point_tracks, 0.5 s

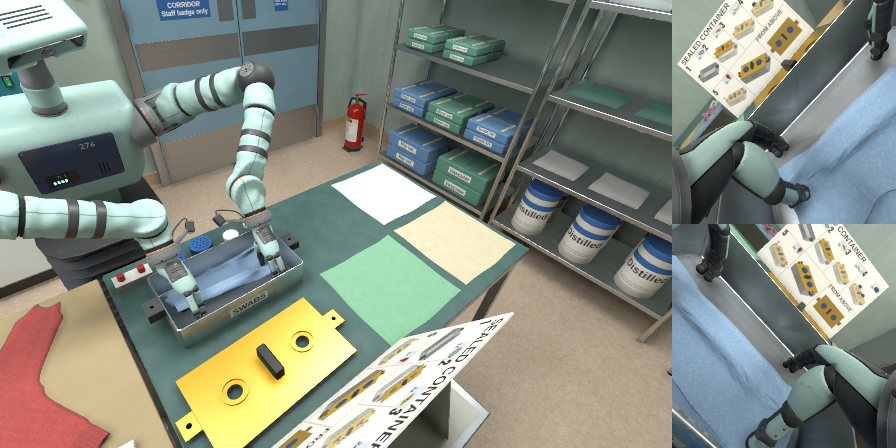R -316 175 782, -5 76 64, 65 51 -56, 81, tips 12 -13 102, 17 86 105, 3 88 105. L -163 111 867, -6 77 64, -65 -51 56, 49, tips 13 -8 104, 18 -70 105, 3 -71 105. Base. Camera 1517, 6 -76 -65
0: (179.1, 264.7, 0.705)
1: (182.2, 288.2, 0.810)
2: (201.7, 317.4, 0.754)
3: (0.012, -0.013, 0.102)
4: (0.017, 0.086, 0.105)
5: (0.003, 0.088, 0.105)
10: (264.7, 231.5, 0.791)
11: (260.5, 260.4, 0.887)
12: (276.1, 276.9, 0.848)
13: (0.013, -0.008, 0.104)
14: (0.018, -0.070, 0.105)
15: (0.003, -0.071, 0.105)
base: (0.000, 0.000, 0.000)

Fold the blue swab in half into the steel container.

0: (178.8, 265.2, 0.707)
1: (182.9, 290.0, 0.809)
2: (200.2, 315.9, 0.759)
3: (0.013, -0.004, 0.105)
4: (0.017, 0.087, 0.105)
5: (0.004, 0.088, 0.105)
10: (264.9, 232.3, 0.793)
11: (260.6, 261.0, 0.889)
12: (276.5, 277.9, 0.849)
13: (0.014, -0.006, 0.104)
14: (0.018, -0.070, 0.106)
15: (0.003, -0.071, 0.106)
